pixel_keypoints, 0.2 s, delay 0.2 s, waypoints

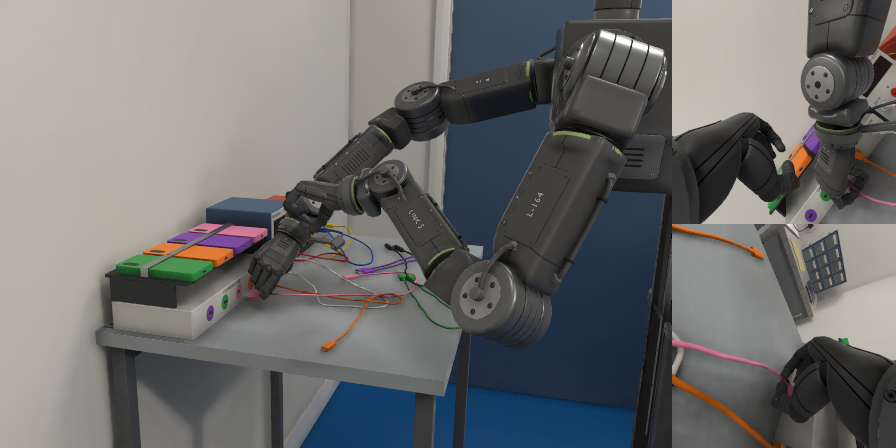R -131 133 1183, -42 85 30, -28 20 -94, 0, tips 14 31 91, 16 45 92, 5 36 56, -8 35 51, -18 34 45. L -73 -1 1114, -62 70 35, 65 71 -29, 6, tips 15 -26 91, 15 -53 92, 5 -36 62, -8 -34 55, -18 -33 50. Base. Camera 1255, 1 -97 -24

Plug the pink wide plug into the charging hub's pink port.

R453529500427604504421610500t501504498i500498499m500500499r500500500l500500499 L499421500463508499451487501t499500500i500500500m500500500r500500500l500500500 B500499500
